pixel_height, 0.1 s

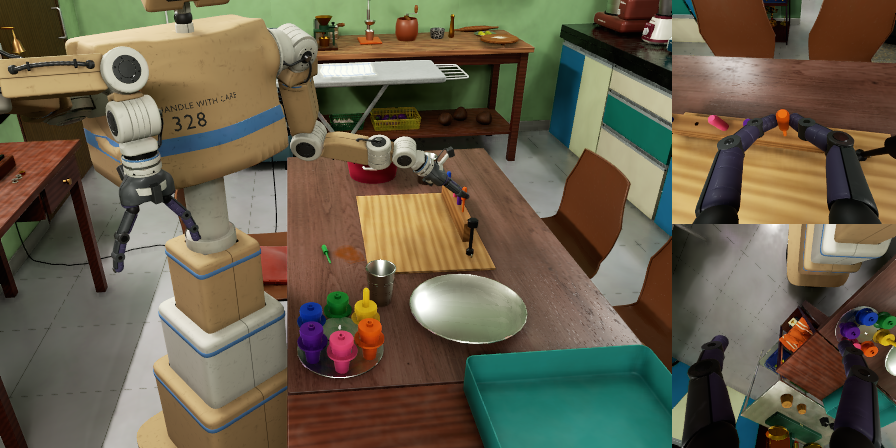R -322 521 884, 0 100 0, 74 0 68, 126, tips 0 -74 146, 0 74 147. L 359 752 1564, 77 62 15, 19 0 -98, 9, tips 0 12 145, 0 -13 146. Base. Camera 882, -1 48 88, 100 2 0

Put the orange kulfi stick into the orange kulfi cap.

R157247361500500500500 L463178180500502500491t500490496i500514494
